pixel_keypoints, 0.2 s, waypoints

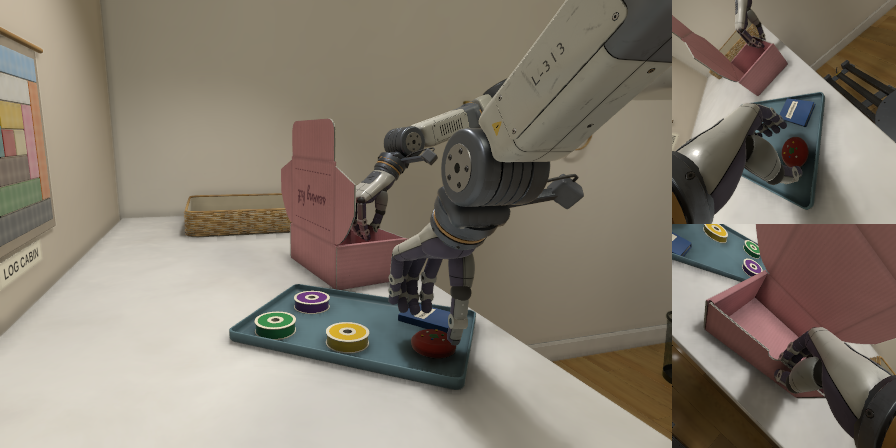R 71 21 923, -1 98 20, -84 10 -54, 0, tips 15 40 124, 21 54 125, 4 52 125, -12 51 122, -28 51 109. L 126 116 527, -2 98 22, 25 22 -94, 67, tips 15 -6 124, 21 -88 125, 4 -88 125, -12 -88 122, -27 -88 110. Base. Camera 265, 1 -98 -20

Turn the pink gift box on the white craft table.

R541432483545515482533516486t502514495i499493497m500496498r500497499l500500500 L606498500617663496583617504t500500500i500500500m500500500r500500500l500497499 B500500500
